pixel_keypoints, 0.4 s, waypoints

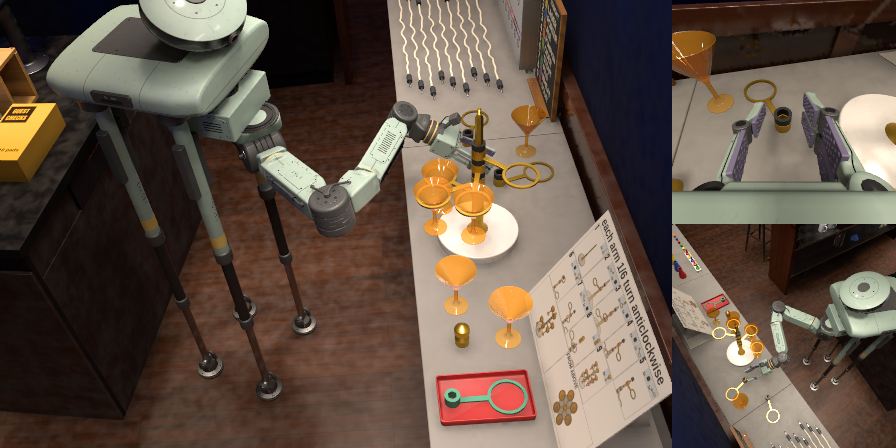R 392 -171 1903, 91 41 6, -27 70 -66, 47. Base. Camera 2209, -12 -70 -70

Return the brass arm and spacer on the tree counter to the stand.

R619398517662413516659438517
